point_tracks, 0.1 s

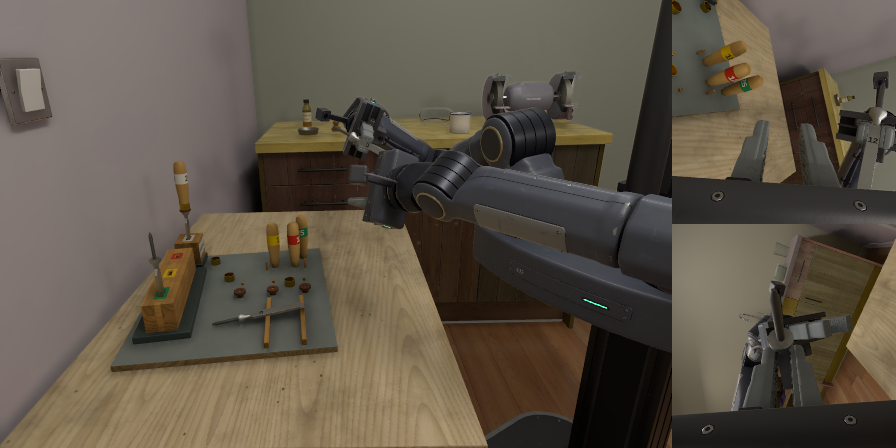R 53 -149 829, -1 42 -91, -34 85 40, 11. L 39 -55 769, -46 -3 89, 24 -97 9, 25. Base. Camera 436, -3 -94 -35
0: (361.6, 126.5, 0.938)
1: (367.3, 133.8, 0.823)
2: (361.2, 149.2, 0.835)
10: (399.2, 188.2, 0.662)
11: (360.9, 178.0, 0.771)
12: (354.5, 203.7, 0.767)
base: (0.000, 0.000, 0.000)

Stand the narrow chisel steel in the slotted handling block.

0: (351.1, 127.4, 0.934)
1: (350.9, 141.8, 0.824)
2: (345.2, 154.7, 0.838)
10: (389.3, 191.3, 0.661)
11: (348.5, 191.9, 0.770)
12: (343.4, 217.1, 0.758)
